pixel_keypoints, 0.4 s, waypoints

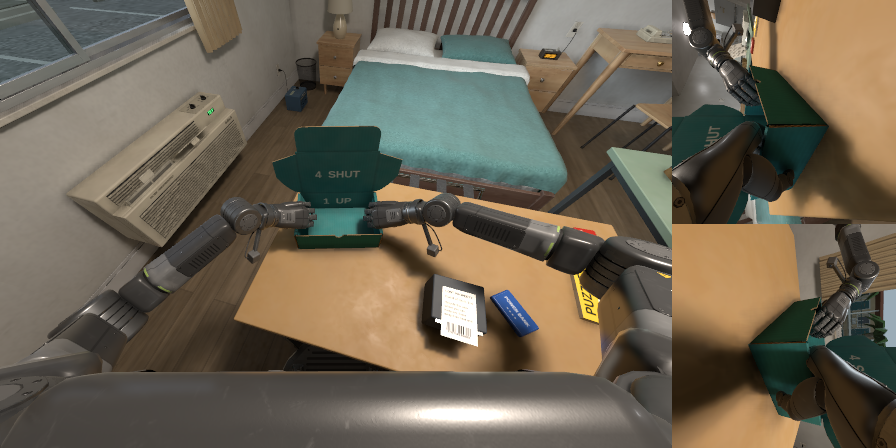R 130 -12 718, -11 -4 99, -99 13 -10, 5, tips 12 40 123, 21 61 125, 4 59 124, -12 59 121, -27 58 109. L -112 -12 711, 1 -5 100, -100 -2 1, 17, tips 15 -36 122, 21 -70 125, 4 -66 124, -12 -65 121, -27 -67 109. Base. Head 0 54. Camera 1410, 0 -57 -82

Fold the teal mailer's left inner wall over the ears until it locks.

R551497510541495507537496509t503512495i500495499m500495498r500498499l500500500 L450494499459493500466493497t506465482i499522493m501516495r500504500l500504500 B500500500
